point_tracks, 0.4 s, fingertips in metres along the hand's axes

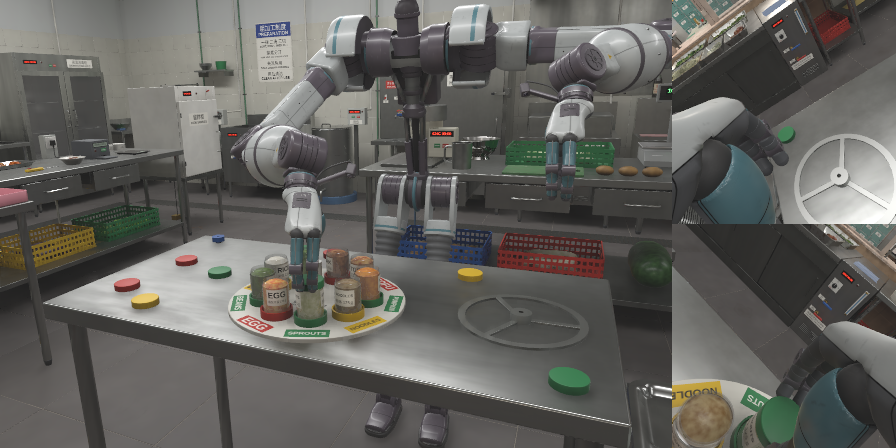R -49 99 982, 3 97 25, -8 25 -97, 49, tips 21 21 153, 30 90 155, 6 90 155. L 435 -75 1014, 2 97 25, 37 -24 90, 75, tips 21 -10 153, 30 -106 155, 6 -106 155. Base. Camera 445, -3 -97 -25
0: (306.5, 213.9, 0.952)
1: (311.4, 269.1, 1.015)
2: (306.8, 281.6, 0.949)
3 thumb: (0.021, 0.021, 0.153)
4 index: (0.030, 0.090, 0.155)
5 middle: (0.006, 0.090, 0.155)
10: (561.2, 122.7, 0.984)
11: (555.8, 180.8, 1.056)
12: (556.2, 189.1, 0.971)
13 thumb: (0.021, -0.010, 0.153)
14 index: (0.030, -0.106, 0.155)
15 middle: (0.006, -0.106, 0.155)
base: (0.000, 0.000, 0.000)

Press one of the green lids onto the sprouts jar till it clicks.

0: (306.3, 212.7, 0.953)
1: (310.8, 269.3, 1.008)
2: (307.2, 278.9, 0.957)
3 thumb: (0.024, 0.058, 0.144)
4 index: (0.029, 0.067, 0.149)
5 middle: (0.007, 0.078, 0.151)
10: (561.1, 123.1, 0.985)
11: (555.7, 181.0, 1.057)
12: (556.2, 189.4, 0.972)
